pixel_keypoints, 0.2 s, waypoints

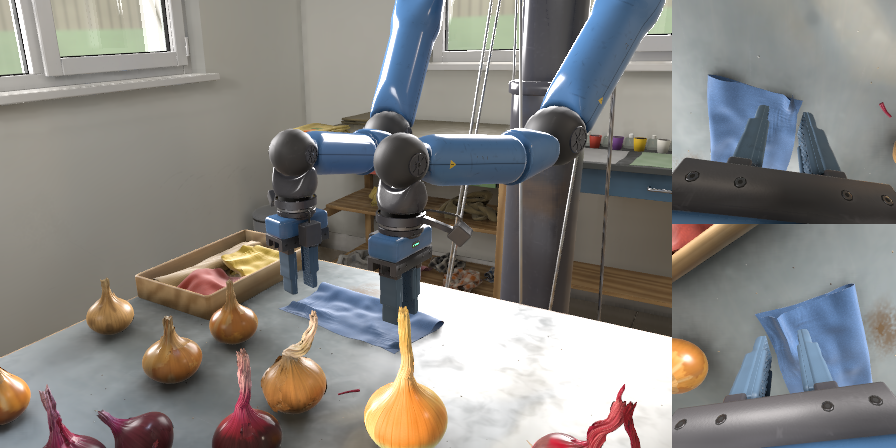R -60 99 997, 4 95 31, 78 -22 59, 30. L 95 126 863, 3 95 31, -64 25 -73, 33. Base. Camera 452, -3 -95 -31

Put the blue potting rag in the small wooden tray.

R462484498452590499479578498 L568503499556629495578609499 B500500500
